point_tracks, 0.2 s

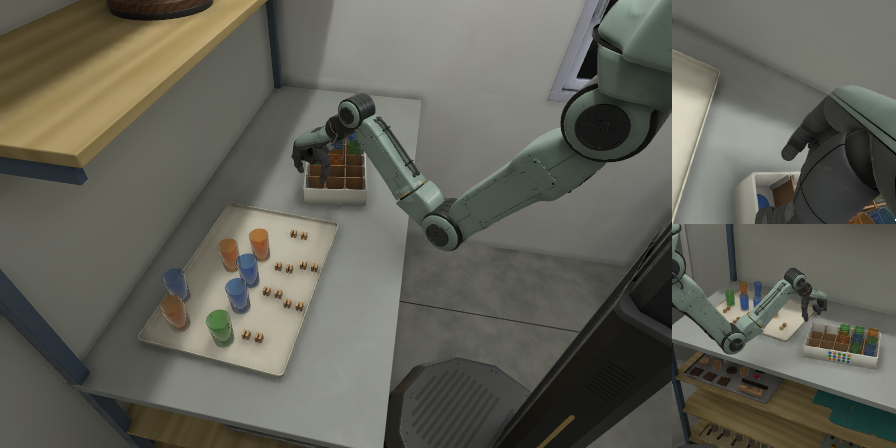R -70 -146 1159, -3 71 71, -82 -43 39, 37, tips 19 17 149, 19 94 150, 8 53 89, -13 49 80. Base. Camera 817, 1 -72 -69
0: (309.9, 135.6, 1.075)
1: (318.4, 175.5, 1.148)
2: (302.5, 168.0, 1.170)
3: (0.019, 0.017, 0.149)
4: (0.019, 0.094, 0.150)
5: (0.008, 0.053, 0.089)
6: (-0.013, 0.049, 0.080)
base: (0.000, 0.000, 0.000)

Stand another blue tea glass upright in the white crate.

0: (300.5, 145.2, 1.041)
1: (310.2, 185.6, 1.115)
2: (293.2, 178.4, 1.135)
